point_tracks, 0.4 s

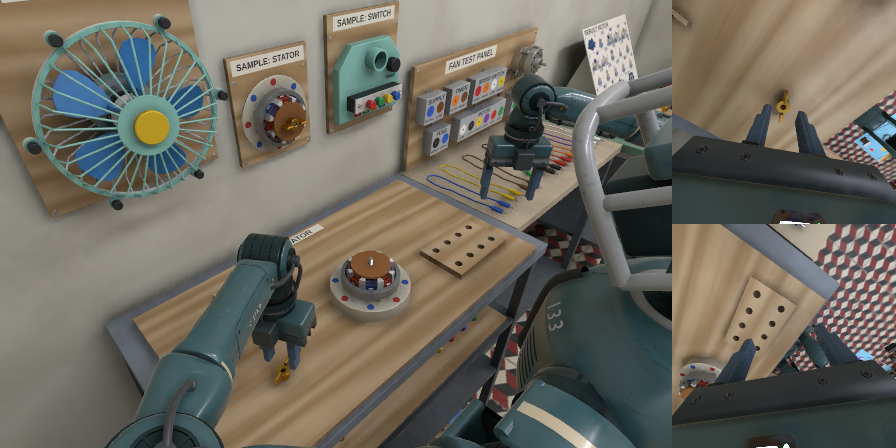R 359 -65 905, 1 81 59, 100 2 -5, 84. L -87 212 692, 2 81 59, 94 19 -29, 34. Base. Camera 642, -1 -81 -59
0: (519.8, 139.2, 0.835)
1: (480.6, 191.4, 0.908)
2: (531.2, 192.4, 0.903)
10: (272.9, 303.4, 0.621)
11: (296.1, 360.1, 0.684)
12: (265.7, 350.6, 0.700)
base: (0.000, 0.000, 0.000)

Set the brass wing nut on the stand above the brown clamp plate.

0: (526.4, 136.3, 0.839)
1: (487.2, 188.5, 0.913)
2: (537.5, 189.3, 0.907)
10: (273.2, 304.7, 0.622)
11: (296.3, 361.1, 0.685)
12: (266.0, 351.6, 0.701)
